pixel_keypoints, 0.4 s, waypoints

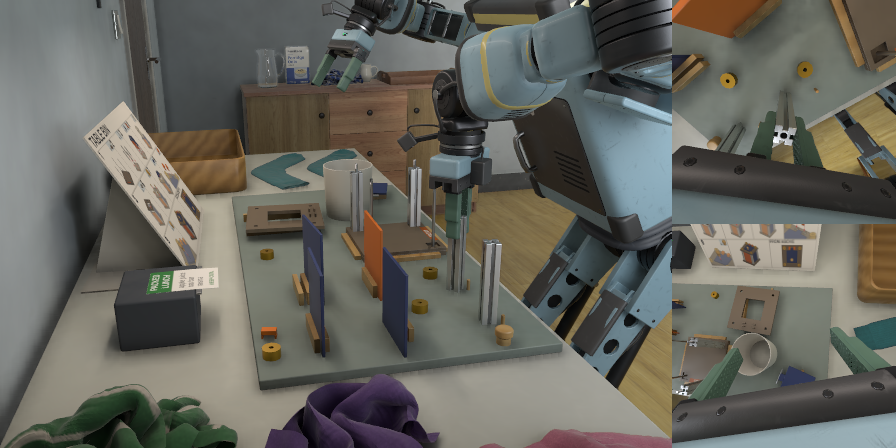R -13 -314 1416, -48 88 2, -47 -27 84, 110. L 190 6 994, 2 95 32, 59 -27 76, 21. Base. Camera 449, -2 -95 -32

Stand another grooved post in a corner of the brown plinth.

R519217500507292500480284500 L623376496624485493615494499 B500500500
